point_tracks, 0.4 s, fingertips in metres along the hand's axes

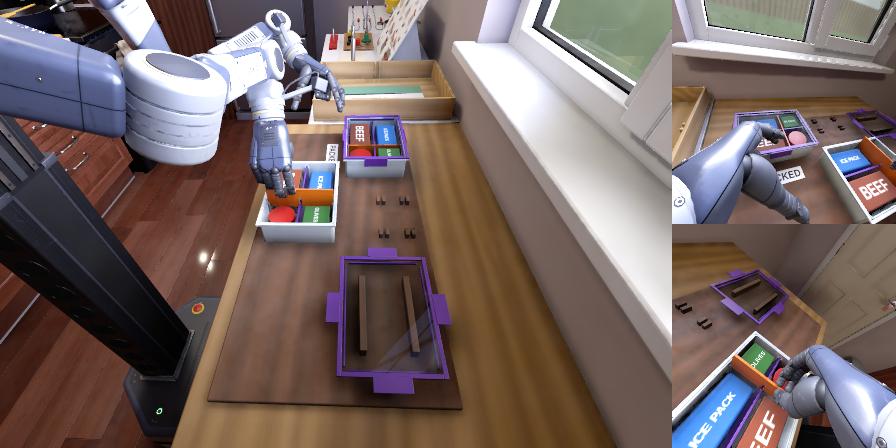R -97 -76 660, 8 64 77, 5 77 -64, 0, tips 16 41 123, 21 56 123, 4 54 120, -10 40 66, -22 39 60. L -49 -308 823, -2 100 0, -100 -2 4, 96, tips 15 12 123, 23 -105 124, 6 -106 126, -10 -40 66, -21 -39 59. Base. Camera 513, -3 -70 -71
0: (275.0, 138.3, 0.568)
1: (288.5, 183.5, 0.666)
2: (288.0, 190.1, 0.653)
3 thumb: (0.016, 0.041, 0.123)
4 index: (0.021, 0.056, 0.123)
5 middle: (0.004, 0.054, 0.120)
6 ring: (-0.010, 0.040, 0.066)
7 little: (-0.022, 0.039, 0.060)
10: (317.2, 58.4, 0.822)
11: (294.1, 104.5, 0.825)
12: (338.6, 104.8, 0.820)
13 thumb: (0.015, 0.012, 0.123)
14 index: (0.023, -0.105, 0.124)
15 middle: (0.006, -0.106, 0.126)
16 ring: (-0.010, -0.040, 0.066)
17 little: (-0.021, -0.039, 0.059)
base: (0.000, 0.000, 0.000)

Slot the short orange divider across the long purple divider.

0: (277.1, 147.8, 0.582)
1: (290.0, 190.6, 0.681)
2: (289.6, 197.2, 0.668)
3 thumb: (0.017, 0.051, 0.119)
4 index: (0.021, 0.050, 0.120)
5 middle: (0.005, 0.050, 0.118)
14 index: (0.024, -0.106, 0.125)
